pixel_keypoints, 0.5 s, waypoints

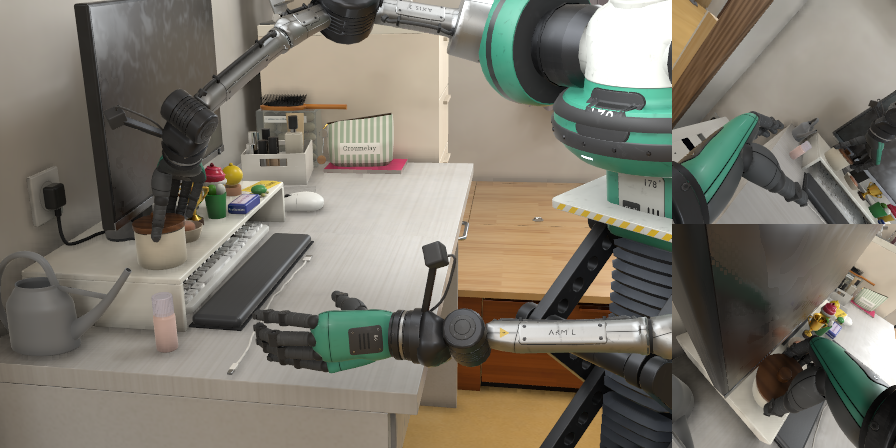R -277 -1 1289, -23 94 26, -13 -29 95, 75, tips 16 3 126, 21 96 127, 4 89 125, -12 91 122, -28 92 108. L -45 109 1051, -57 -16 81, 82 -20 54, 96, tips 15 12 123, 21 -106 124, 4 -106 125, -13 -107 122, -28 -104 102. Camera 534, -4 -95 -30

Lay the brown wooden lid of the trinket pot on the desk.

R346376491332497495332476485t498515500i500494501m501491499r500499500l500499500 L519662500
